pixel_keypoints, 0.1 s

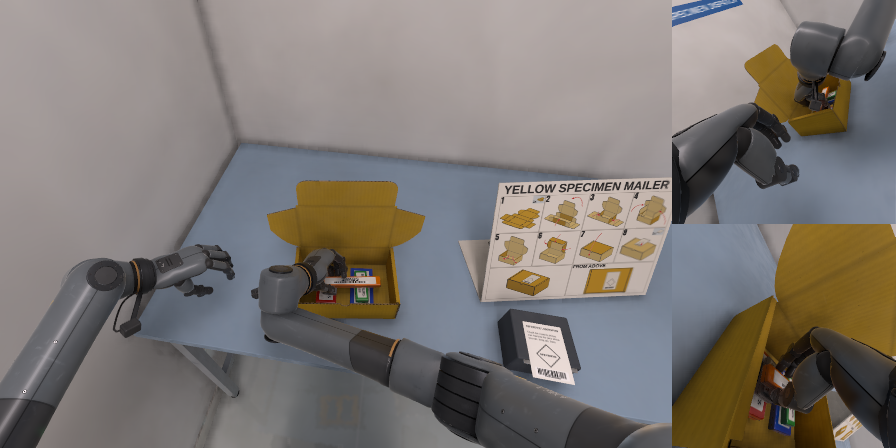R -10 132 784, 45 53 72, 20 -84 50, 24, tips 14 21 123, 25 61 125, 6 63 124, -13 55 121. L -253 121 682, 27 44 86, -74 67 -11, 36, tips 17 -20 124, 26 -73 125, 6 -73 125, -15 -73 121. Base. Head 0 50. Camera 1519, 0 -64 -77

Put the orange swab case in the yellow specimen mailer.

R470544498493594496497564501t501495500i501505499m500505500r499505500 L342555500370598499392568500t500502500i500499500r500501500 B500500500
